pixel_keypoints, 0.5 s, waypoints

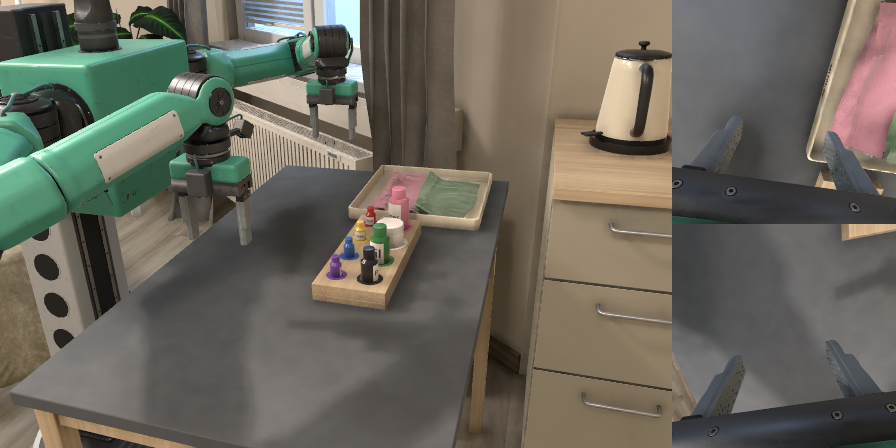R -181 14 945, 5 91 41, 95 8 -30, 80. L -5 -214 1439, 4 91 40, 95 9 -30, 79. Base. Camera 1355, -4 -91 -41

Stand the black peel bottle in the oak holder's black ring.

done
